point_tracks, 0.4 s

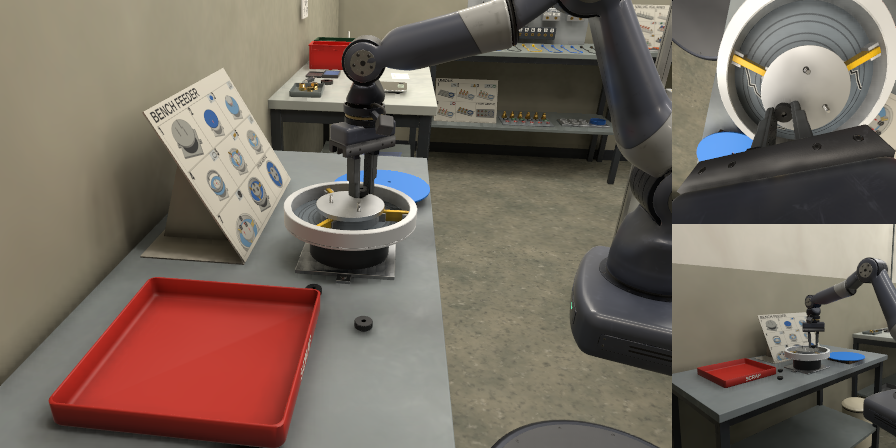R 46 -64 989, -1 90 43, -79 25 -55, 23. Camera 479, 1 -91 -42
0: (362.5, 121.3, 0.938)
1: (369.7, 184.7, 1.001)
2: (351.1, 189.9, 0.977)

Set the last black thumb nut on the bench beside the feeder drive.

0: (362.4, 119.4, 0.937)
1: (362.5, 183.7, 0.996)
2: (358.6, 187.5, 0.979)
